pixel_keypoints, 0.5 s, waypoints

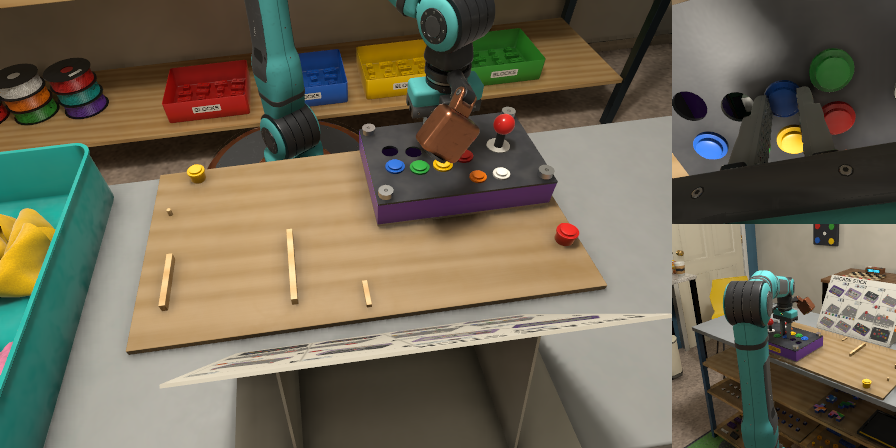R 179 -146 807, 5 65 75, 99 -13 4, 23. Camera 610, -6 -66 -75

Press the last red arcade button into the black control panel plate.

R611276484586370485618365486
